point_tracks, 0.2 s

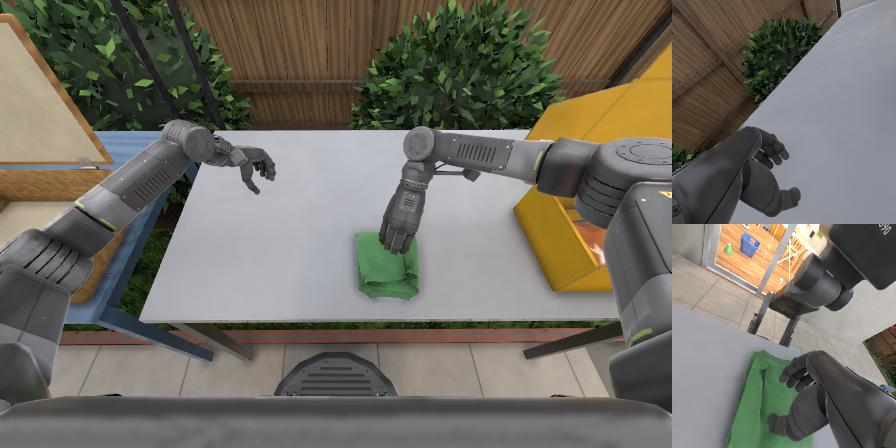R 162 36 645, 1 57 82, -36 77 -53, 45, tips 15 17 125, 21 77 125, 4 77 125, -13 77 121, -27 78 109. L -195 -110 713, 12 62 78, -50 72 -49, 41, tips 15 -19 125, 21 -75 125, 4 -75 126, -12 -75 122, -28 -78 109. Base. Head 0 54. Camera 631, 0 -57 -82
0: (413.3, 207.3, 0.546)
1: (405.0, 227.5, 0.662)
2: (398.9, 249.1, 0.628)
3: (0.015, 0.017, 0.125)
4: (0.021, 0.077, 0.125)
5: (0.004, 0.077, 0.125)
6: (-0.013, 0.077, 0.121)
7: (-0.027, 0.078, 0.109)
10: (244.7, 143.6, 0.620)
11: (254.7, 189.2, 0.698)
12: (269.1, 174.6, 0.728)
13: (0.015, -0.019, 0.125)
14: (0.021, -0.075, 0.125)
15: (0.004, -0.075, 0.126)
16: (-0.012, -0.075, 0.122)
17: (-0.028, -0.078, 0.109)
base: (0.000, 0.000, 0.000)
head: (0.001, 0.949)

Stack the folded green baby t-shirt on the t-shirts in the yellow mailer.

0: (415.5, 203.9, 0.544)
1: (408.1, 226.1, 0.657)
2: (398.4, 245.0, 0.627)
3: (0.015, 0.017, 0.124)
4: (0.021, 0.076, 0.125)
5: (0.004, 0.076, 0.125)
6: (-0.013, 0.076, 0.121)
7: (-0.027, 0.077, 0.109)
10: (244.7, 143.7, 0.620)
11: (254.7, 189.3, 0.698)
12: (269.1, 174.7, 0.728)
14: (0.021, -0.075, 0.126)
17: (-0.027, -0.078, 0.109)
head: (0.002, 0.948)
